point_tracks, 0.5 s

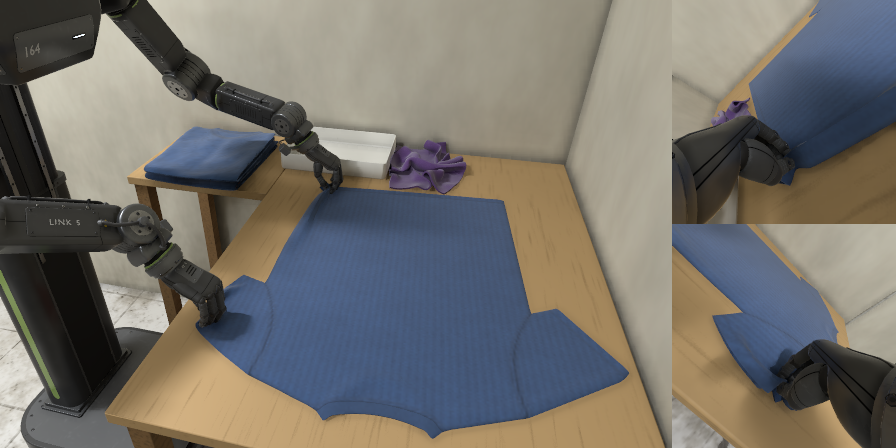R -228 158 863, 0 84 54, 98 9 -15, 0, tips 10 40 101, 18 49 105, 1 48 105, -10 43 102, -23 45 92. L -22 -91 1254, 0 84 54, -98 -10 15, 0, tips 14 -39 102, 18 -50 105, 4 -48 104, -10 -44 102, -23 -45 92. Base. Camera 612, 0 -84 -54
0: (196.7, 257.6, 0.798)
1: (201.9, 311.0, 0.865)
2: (212.6, 312.3, 0.862)
3: (0.010, 0.040, 0.101)
4: (0.018, 0.049, 0.105)
5: (0.001, 0.048, 0.105)
6: (-0.010, 0.043, 0.102)
7: (-0.023, 0.045, 0.092)
10: (326.0, 144.5, 1.190)
11: (322.7, 187.4, 1.256)
12: (330.3, 188.0, 1.253)
13: (0.014, -0.039, 0.102)
14: (0.018, -0.050, 0.105)
15: (0.004, -0.048, 0.104)
16: (-0.010, -0.044, 0.102)
17: (-0.023, -0.045, 0.092)
base: (0.000, 0.000, 0.000)

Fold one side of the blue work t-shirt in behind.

0: (185.1, 251.5, 0.800)
1: (190.4, 305.5, 0.865)
2: (201.0, 307.0, 0.862)
3: (0.019, 0.069, 0.080)
4: (0.017, 0.026, 0.094)
5: (0.004, 0.036, 0.099)
6: (-0.010, 0.042, 0.102)
7: (-0.023, 0.044, 0.092)
10: (319.5, 141.2, 1.191)
11: (316.3, 184.1, 1.257)
12: (323.8, 184.8, 1.254)
13: (0.018, -0.069, 0.080)
14: (0.016, -0.028, 0.095)
15: (0.004, -0.038, 0.099)
16: (-0.010, -0.043, 0.102)
